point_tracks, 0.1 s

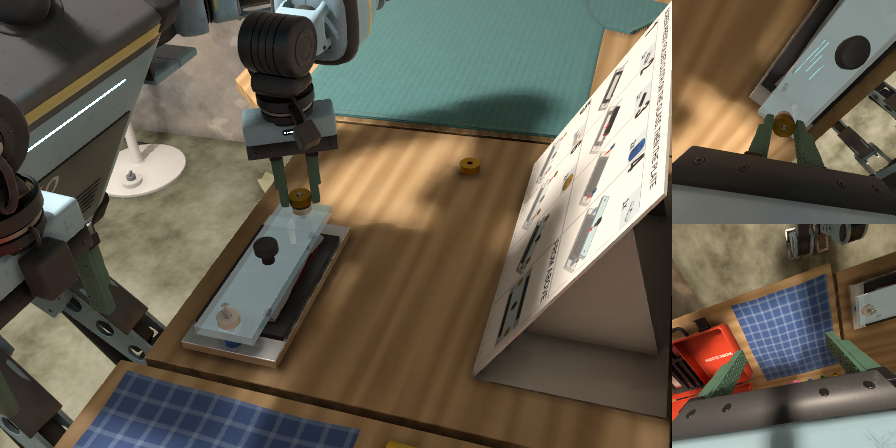R -234 102 638, 9 79 60, 42 -58 70, 110. L -48 -39 999, 9 80 60, -99 13 -3, 29. Camera 635, -9 -79 -60
0: (2.9, 232.3, 0.566)
1: (-3.5, 403.8, 0.593)
2: (103.2, 295.6, 0.684)
10: (286.8, 111.5, 0.927)
11: (279.9, 195.4, 0.999)
12: (317.2, 190.5, 1.000)

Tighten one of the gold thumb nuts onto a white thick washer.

0: (2.9, 232.0, 0.566)
1: (-3.6, 403.4, 0.593)
2: (103.2, 295.3, 0.684)
10: (287.0, 110.9, 0.928)
11: (281.8, 194.5, 0.999)
12: (315.6, 190.0, 1.001)
